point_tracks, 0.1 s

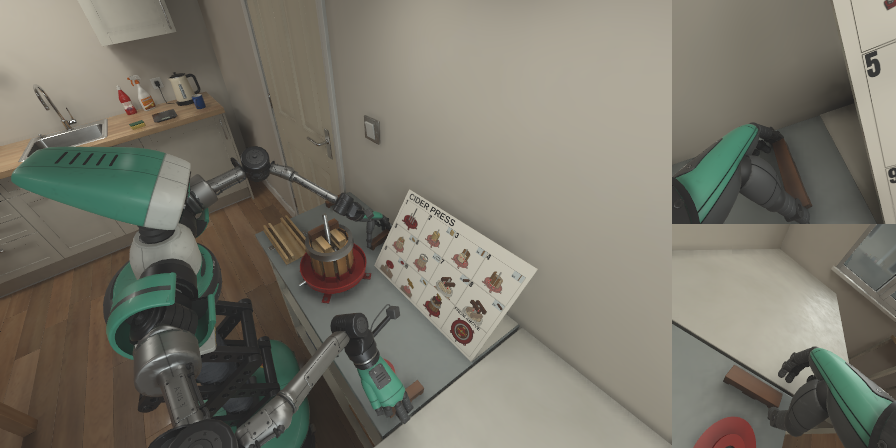R 131 400 700, 19 73 66, 52 50 -70, 44, tips 15 17 124, 23 76 125, 6 76 125, -10 40 66, -21 39 59. L 166 49 1165, 28 84 46, -74 49 -46, 96, tips 15 11 123, 21 -105 124, 4 -104 125, -12 -98 122, -28 -95 107. Base. Camera 831, -11 -76 -64
0: (388.3, 376.8, 0.621)
1: (383.2, 385.2, 0.722)
2: (401.3, 410.4, 0.678)
3: (0.015, 0.017, 0.124)
4: (0.023, 0.076, 0.125)
5: (0.006, 0.076, 0.125)
6: (-0.010, 0.040, 0.066)
7: (-0.021, 0.039, 0.059)
10: (371.3, 208.6, 1.110)
11: (367.9, 243.8, 1.139)
12: (388.5, 228.2, 1.192)
13: (0.015, 0.011, 0.123)
14: (0.021, -0.105, 0.124)
15: (0.004, -0.104, 0.125)
16: (-0.012, -0.098, 0.122)
17: (-0.028, -0.095, 0.107)
base: (0.000, 0.000, 0.000)

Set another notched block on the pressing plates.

0: (388.4, 377.0, 0.621)
1: (383.3, 385.4, 0.722)
2: (401.4, 410.6, 0.678)
6: (-0.010, 0.040, 0.067)
10: (365.1, 206.1, 1.127)
11: (367.0, 240.3, 1.154)
12: (380.0, 223.8, 1.217)
13: (0.015, -0.009, 0.127)
14: (0.020, -0.092, 0.128)
15: (0.004, -0.097, 0.126)
17: (-0.028, -0.097, 0.106)
